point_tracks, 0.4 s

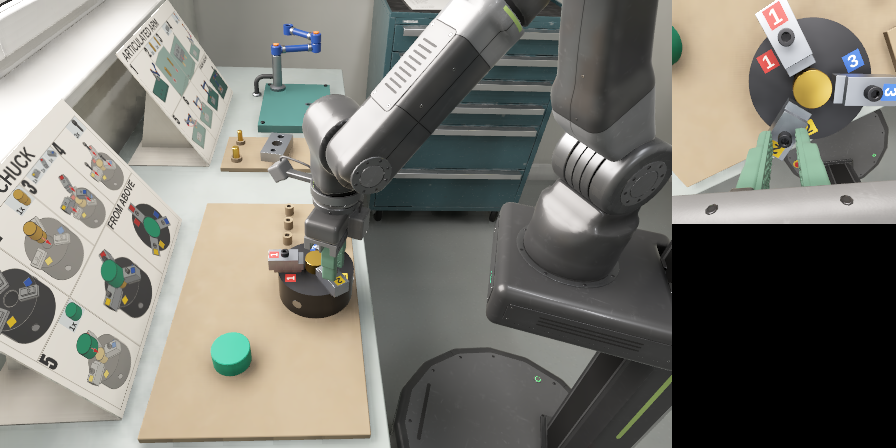R -4 63 693, -4 77 63, 36 -58 73, 21. Base. Camera 602, 4 -77 -64
0: (335.1, 201.0, 0.617)
1: (327.3, 273.6, 0.678)
2: (337.1, 256.1, 0.708)
base: (0.000, 0.000, 0.000)

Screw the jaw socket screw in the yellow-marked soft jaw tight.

0: (335.4, 201.0, 0.617)
1: (329.9, 269.0, 0.686)
2: (334.8, 260.5, 0.701)
